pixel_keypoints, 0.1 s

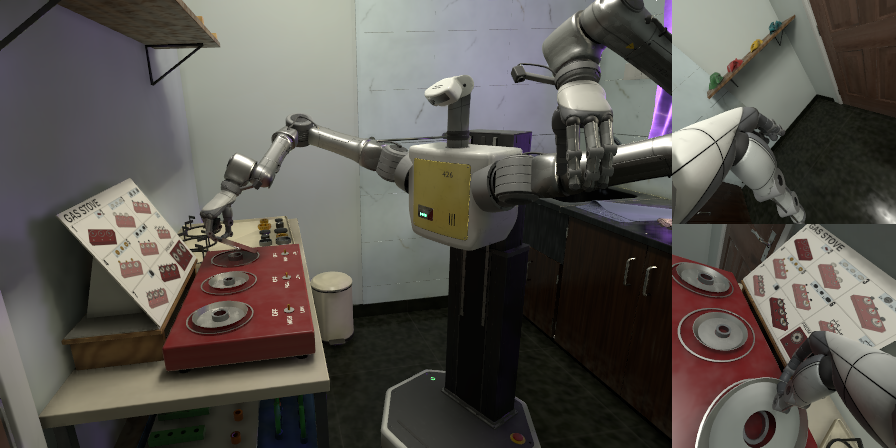R -347 49 1244, 4 96 28, -70 23 -68, 0, tips 18 43 122, 20 56 122, 7 48 68, -11 46 60. L 375 -81 665, 4 96 28, 21 -29 94, 104, tips 9 10 133, 25 -112 135, 6 -113 135, -11 -113 131. Base. Camera 535, -4 -96 -28

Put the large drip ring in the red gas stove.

R379472500387529500381531500t502517490i503486493m500500499r500500500 L739308500 B500500500
